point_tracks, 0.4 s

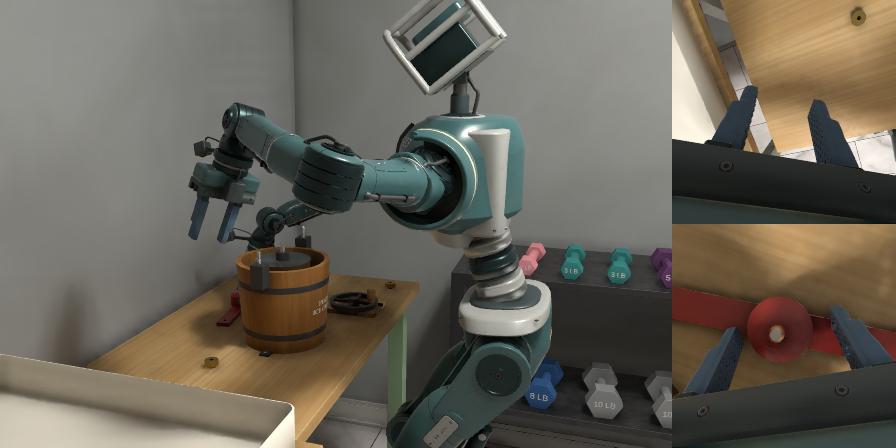R -244 184 1832, -36 92 12, -20 -21 96, 80. L -227 18 1258, -34 92 22, 76 13 63, 47. Base. Camera 634, -1 -97 -23
0: (257.3, 251.3, 1.817)
1: (242.6, 299.7, 1.784)
2: (239.7, 287.9, 1.879)
10: (228.2, 170.2, 1.231)
11: (224.2, 235.1, 1.279)
12: (191.0, 230.5, 1.236)
base: (0.000, 0.000, 0.000)

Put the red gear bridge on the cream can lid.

0: (256.8, 253.7, 1.817)
1: (242.0, 302.1, 1.784)
2: (239.1, 290.1, 1.880)
